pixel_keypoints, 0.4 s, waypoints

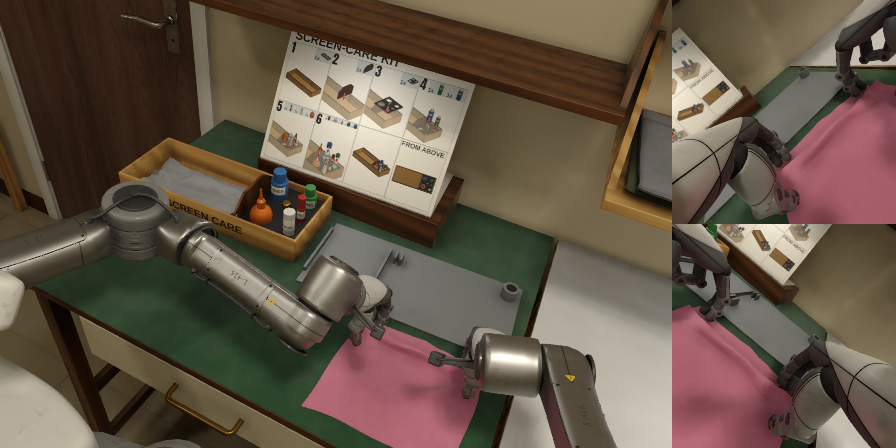R 228 261 930, -8 73 68, 33 -62 71, 41, tips 14 22 134, 26 80 136, 7 80 135, -11 44 71. L 57 192 987, -6 74 67, -59 51 -62, 41, tips 14 -22 134, 26 -79 136, 7 -80 135, -11 -43 72. Base. Camera 800, 9 -75 -65

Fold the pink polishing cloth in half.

R650666501628747504633709498t500506499i500497499m500497499r500500497 L537593501521672503537644498t500494499i500504499m500503499r500500497 B500500500
